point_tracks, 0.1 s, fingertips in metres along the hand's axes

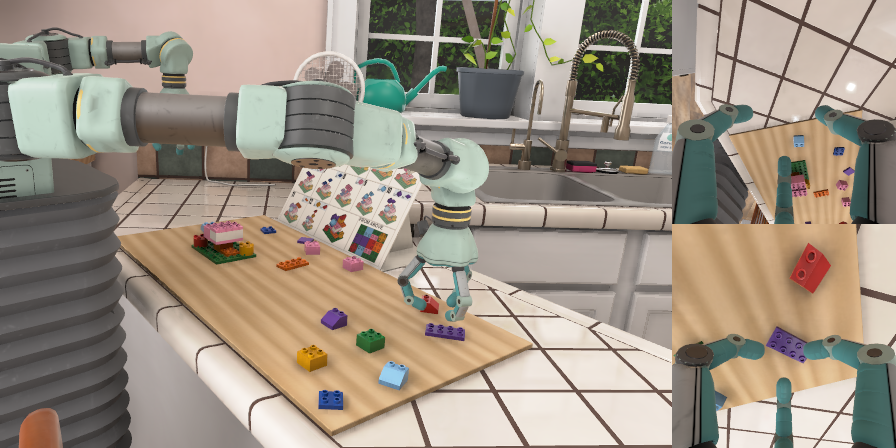R 171 143 932, -5 96 28, 97 11 -20, 47, tips 0 -32 133, 27 16 133, -28 16 132. L -414 -201 1480, -5 96 28, 58 -20 79, 80, tips 0 48 146, 42 -23 146, -42 -24 146. Base. Camera 442, 5 -96 -28
0: (447.4, 240.8, 0.898)
1: (419.1, 307.6, 0.939)
2: (460.7, 313.3, 0.926)
3 thumb: (0.000, -0.032, 0.133)
4 index: (0.027, 0.016, 0.133)
5 middle: (-0.028, 0.016, 0.132)
10: (173.7, 98.4, 1.446)
11: (190.2, 143.7, 1.519)
12: (159.3, 147.5, 1.440)
13 thumb: (0.000, 0.048, 0.146)
14 index: (0.042, -0.023, 0.146)
15 middle: (-0.042, -0.024, 0.146)
base: (0.000, 0.000, 0.000)

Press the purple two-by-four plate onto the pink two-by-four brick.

0: (446.6, 240.3, 0.900)
1: (418.2, 307.0, 0.940)
2: (460.1, 312.8, 0.927)
4 index: (0.028, 0.016, 0.133)
10: (173.7, 98.4, 1.446)
11: (190.3, 143.7, 1.519)
12: (159.3, 147.5, 1.440)
13 thumb: (0.000, 0.047, 0.146)
14 index: (0.042, -0.024, 0.146)
